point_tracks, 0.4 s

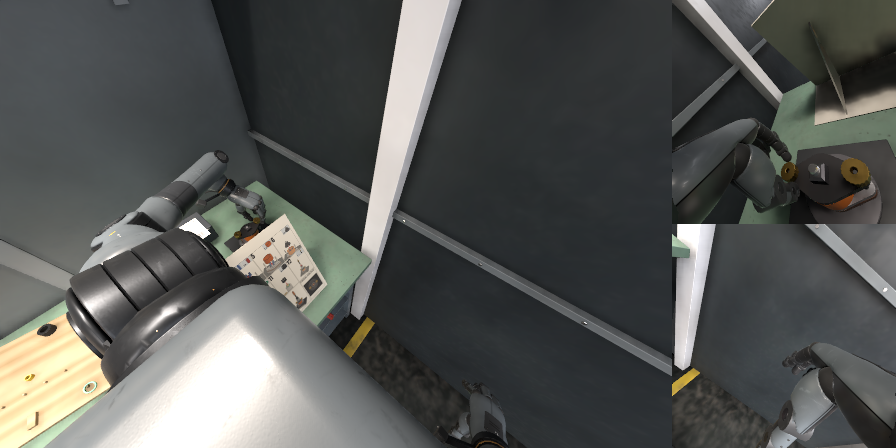R 307 453 546, 0 61 79, 64 -61 47, 96, tips 17 -13 122, 29 106 123, 6 107 125, -18 107 121. L -297 -20 836, 6 61 79, -99 -5 11, 17, tips 17 -23 123, 26 -69 125, 6 -44 75, -13 -40 67. Base. Head 40 52. Camera 1543, 0 -62 -78
0: (487.8, 411.5, 0.451)
1: (451.8, 433.9, 0.518)
2: (469.8, 386.4, 0.573)
3: (0.017, -0.013, 0.122)
4: (0.029, 0.106, 0.123)
5: (0.006, 0.107, 0.125)
6: (-0.018, 0.107, 0.121)
10: (243.2, 194.6, 0.742)
11: (250.9, 217.3, 0.838)
12: (260.2, 217.8, 0.834)
13: (0.017, -0.023, 0.123)
14: (0.026, -0.069, 0.125)
15: (0.006, -0.044, 0.075)
16: (-0.013, -0.040, 0.067)
base: (0.000, 0.000, 0.000)
head: (0.698, 0.900)

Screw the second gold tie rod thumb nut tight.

0: (487.8, 411.4, 0.451)
1: (451.7, 433.8, 0.518)
2: (469.8, 386.3, 0.573)
4: (0.029, 0.106, 0.124)
10: (243.3, 194.8, 0.741)
11: (251.8, 217.3, 0.838)
12: (259.3, 217.7, 0.835)
13: (0.017, -0.028, 0.123)
14: (0.026, -0.063, 0.125)
